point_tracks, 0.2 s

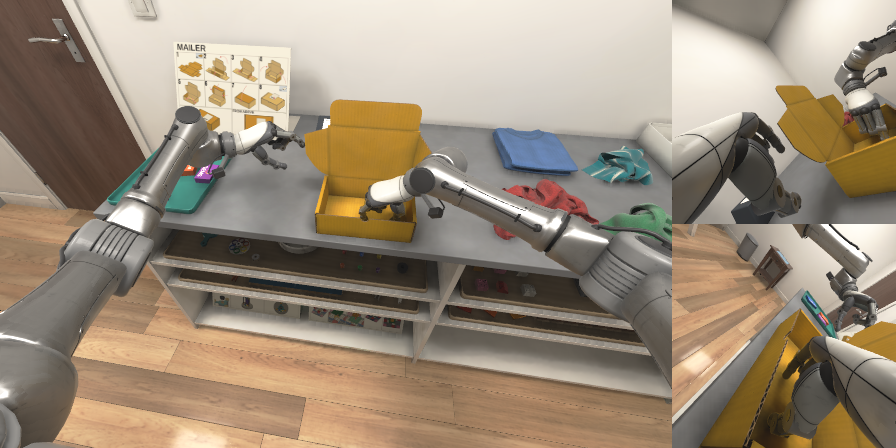R 113 -13 806, 0 51 86, -99 -14 8, 35, tips 13 15 133, 17 85 135, 7 47 80, -11 44 71. L -119 -185 821, 68 30 67, -64 68 35, 41, tips 12 -11 134, 16 -90 135, 7 -47 80, -11 -44 71. Base. Head 9 46. Camera 591, 0 -69 -72
0: (384.2, 190.8, 0.702)
1: (388.1, 219.5, 0.804)
2: (367.5, 216.7, 0.808)
3: (0.013, 0.015, 0.133)
4: (0.017, 0.085, 0.135)
5: (0.007, 0.047, 0.080)
6: (-0.011, 0.044, 0.071)
10: (252.0, 131.9, 0.741)
11: (283.9, 162.6, 0.832)
12: (297.4, 145.4, 0.810)
13: (0.012, -0.011, 0.134)
14: (0.016, -0.090, 0.135)
15: (0.007, -0.047, 0.080)
16: (-0.011, -0.044, 0.071)
base: (0.000, 0.000, 0.000)
head: (0.149, 0.800)

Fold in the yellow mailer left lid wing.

0: (384.0, 196.6, 0.714)
1: (388.1, 224.3, 0.815)
2: (367.3, 221.4, 0.819)
3: (0.013, 0.015, 0.134)
4: (0.017, 0.086, 0.135)
10: (260.2, 135.3, 0.742)
11: (292.1, 164.8, 0.833)
12: (305.3, 147.2, 0.810)
14: (0.017, -0.090, 0.135)
15: (0.007, -0.047, 0.079)
